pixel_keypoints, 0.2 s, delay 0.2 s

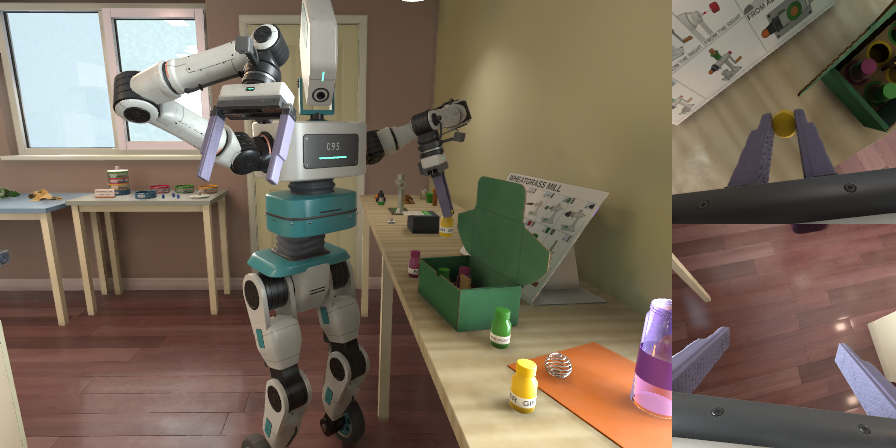R -169 -85 682, -17 95 -24, -93 -8 35, 128. L 320 -35 1134, 29 95 10, -40 22 -89, 26. Base. Camera 420, 0 -97 -23

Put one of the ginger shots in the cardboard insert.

R417332499439427499366422499 L600422411612490423610485421 B500500500
